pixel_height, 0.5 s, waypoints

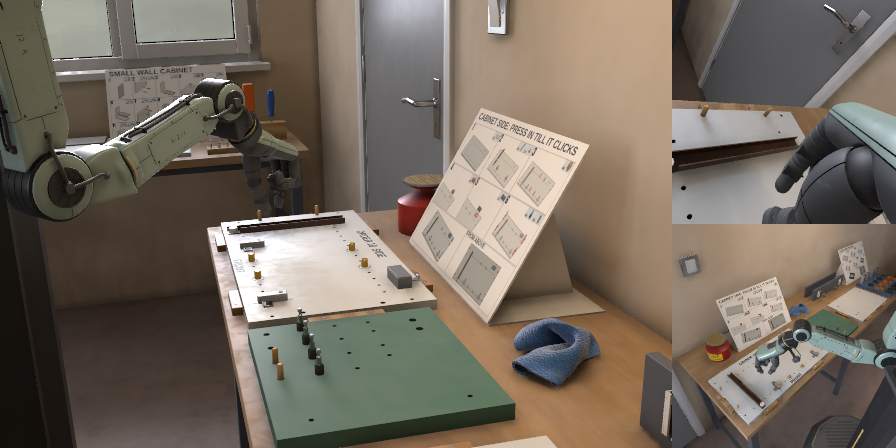R -140 378 1439, 4 100 7, 60 -8 80, 7, tips 19 38 149, 21 75 150, 8 52 89, -13 49 79. Base. Camera 457, -1 28 96, 100 4 0

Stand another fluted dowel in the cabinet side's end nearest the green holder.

R286230078499500500501t500500500i500501500m500500500r500500500 B500500500
